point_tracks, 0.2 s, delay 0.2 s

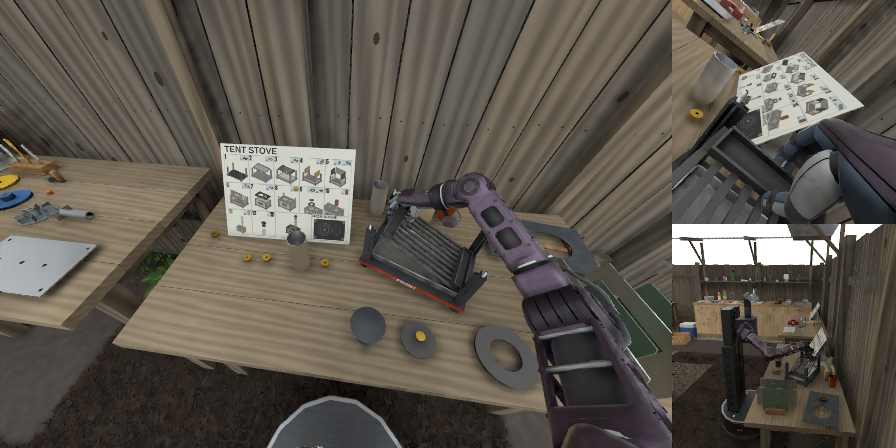R 171 -17 624, -22 57 79, -81 -55 18, 24, tips 13 19 104, 21 56 106, 5 56 106, -8 36 47, -18 35 43. Base. Head 8 46. Camera 1307, 0 -70 -72
0: (418.6, 186.6, 0.530)
1: (403.4, 221.2, 0.620)
2: (389.7, 212.5, 0.628)
3: (0.013, 0.019, 0.104)
4: (0.021, 0.056, 0.106)
5: (0.005, 0.056, 0.106)
6: (-0.008, 0.036, 0.047)
7: (-0.018, 0.035, 0.043)
base: (0.000, 0.000, 0.000)
head: (0.132, 0.797)

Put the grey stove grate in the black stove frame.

0: (409.1, 189.1, 0.547)
1: (397.3, 223.0, 0.635)
2: (388.0, 218.0, 0.643)
3: (0.016, 0.055, 0.087)
4: (0.018, 0.040, 0.100)
5: (0.005, 0.043, 0.100)
6: (-0.008, 0.035, 0.047)
